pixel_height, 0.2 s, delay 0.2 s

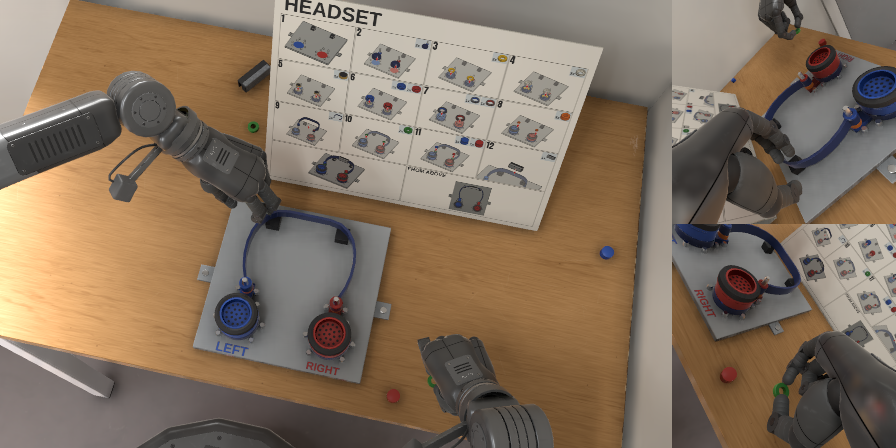R 144 1034 174, 0 100 0, -33 0 94, 5, tips 18 32 106, 18 60 107, 7 45 65, -10 41 58, -22 41 53. L -118 1004 410, 9 100 -3, -92 10 38, 26, tips 15 -26 124, 23 -67 126, 6 -68 125, -10 -40 66, -22 -39 59. Base. Camera 1083, 1 93 36, 100 -1 0

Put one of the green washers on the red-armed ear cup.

R387335070499469499495t500503499i500497499m500500500r500500500l501499501 L229180082501441505501t500500500i500500500m500501500r500500500l500500500 B500500500
